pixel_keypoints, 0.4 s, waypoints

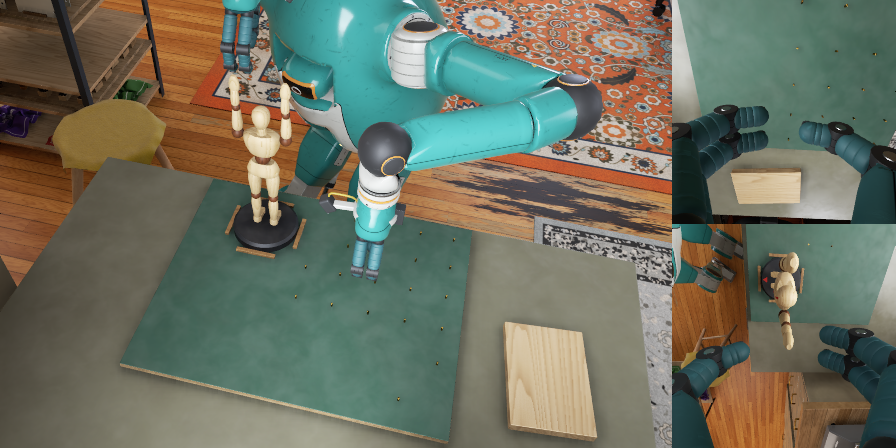R -142 -265 999, -7 70 72, -12 71 -70, 58, tips 0 -38 137, 12 37 138, -12 37 138. L 52 57 1015, -5 66 75, 21 -72 66, 24, tips 0 21 129, 12 -20 131, -12 -20 131. Base. Camera 990, 5 -66 -75

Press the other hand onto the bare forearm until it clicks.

R459127491456204495461248494t500500500i500501501m500501501 L539475500534538499530565502t500500500i500500500m500500500
